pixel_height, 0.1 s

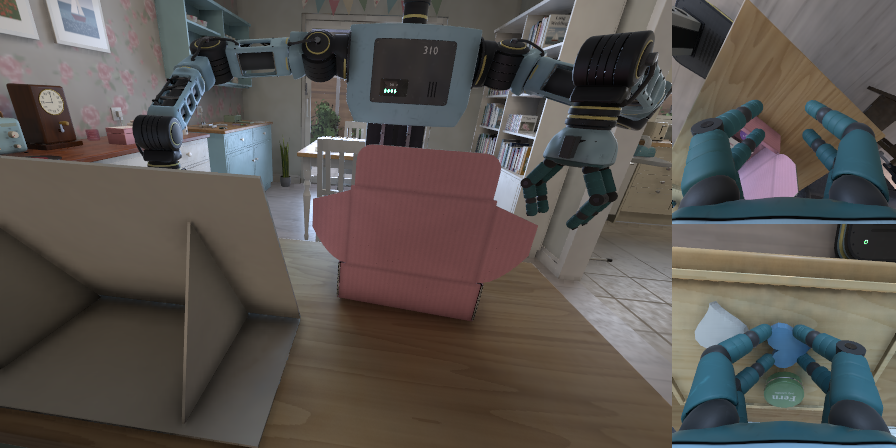R -348 298 620, 0 100 1, 100 0 -5, 20, tips 19 -20 129, 19 17 129, -19 22 131, -19 -19 130. L 375 152 465, 0 100 0, 53 0 -85, 43, tips 19 30 131, 19 -30 131, -19 -30 131, -19 30 131. Base. Camera 323, 2 38 92, 100 -5 0

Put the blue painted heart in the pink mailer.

R175233025500500500485t499525488i500467480m500459475r500536478 L557211171500500500501t500500500i500500500m500499500r500501500 B500500500
